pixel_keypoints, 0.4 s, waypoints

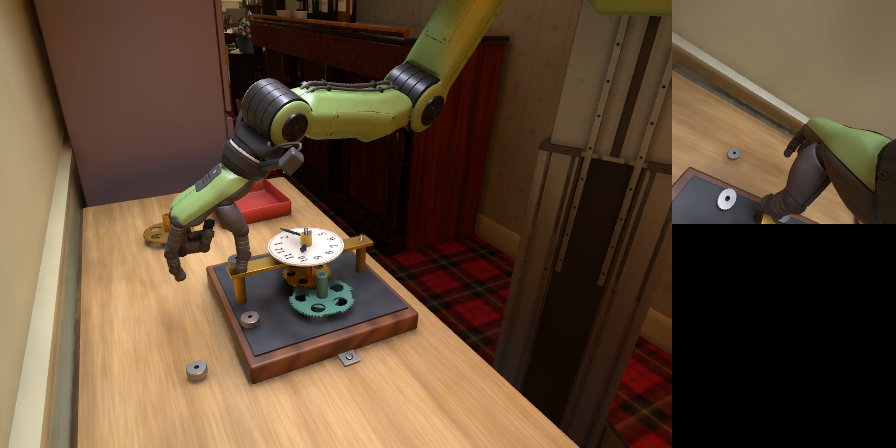R -169 58 602, -1 90 44, -95 14 -29, 42, tips 21 7 124, 15 85 125, 6 43 74, -10 40 67. Base. Camera 430, 1 -90 -44

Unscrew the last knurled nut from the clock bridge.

R376435515411552515362565513t493498500i500500500m500500500r500500500 B500500500
